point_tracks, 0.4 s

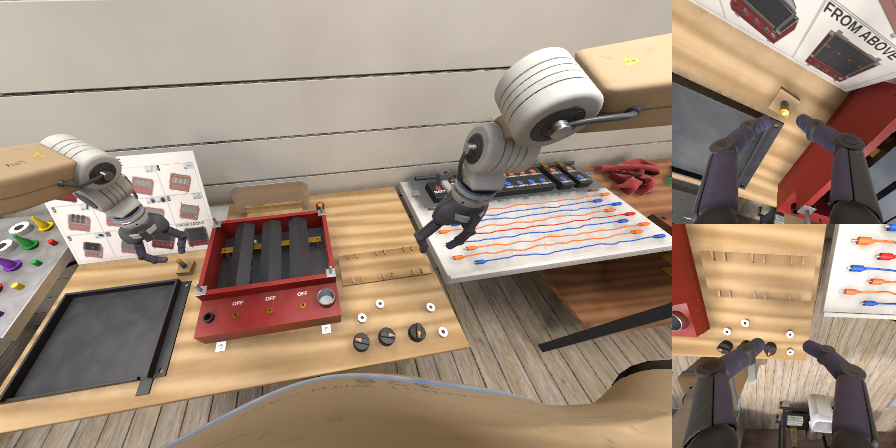R 221 47 486, 0 64 77, 99 -12 10, 44, tips 0 -31 146, 0 30 146. L -452 83 616, 0 64 77, 78 -48 40, 28, tips 0 23 146, 0 -22 147. Base. Camera 1456, 0 -64 -77
0: (460.9, 206.6, 0.393)
1: (422.9, 246.8, 0.483)
2: (450.9, 243.0, 0.489)
3: (0.000, -0.031, 0.146)
4: (0.000, 0.030, 0.146)
10: (141.8, 225.7, 0.524)
11: (179.9, 248.6, 0.626)
12: (161.3, 257.8, 0.606)
13: (0.000, 0.023, 0.146)
14: (0.000, -0.022, 0.147)
base: (0.000, 0.000, 0.000)

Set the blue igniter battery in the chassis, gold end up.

0: (460.8, 206.6, 0.393)
1: (422.8, 246.8, 0.483)
2: (450.9, 242.9, 0.489)
4: (0.000, 0.030, 0.147)
10: (142.1, 225.9, 0.523)
11: (180.3, 248.7, 0.625)
12: (161.4, 258.1, 0.605)
